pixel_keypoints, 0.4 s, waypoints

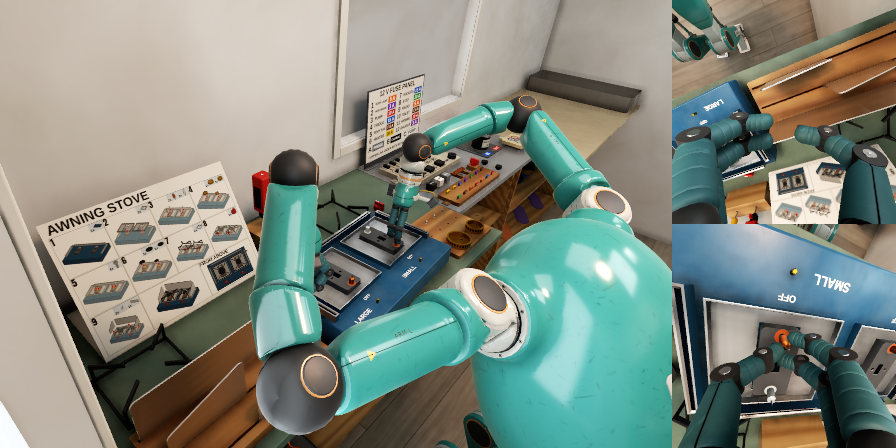R 157 29 1143, -16 91 39, -37 31 -88, 0, tips 0 -8 144, 12 12 147, -12 -2 142. L -72 122 766, -5 83 55, -90 20 -38, 20, tips 0 19 129, 12 -18 131, -12 -18 131. Base. Camera 752, 5 -83 -55

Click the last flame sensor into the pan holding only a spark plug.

R568453502559515503558519503t500516492i500475487m500494496 L458519500446607499470597502t500500500i500500500m500500500 B500499500
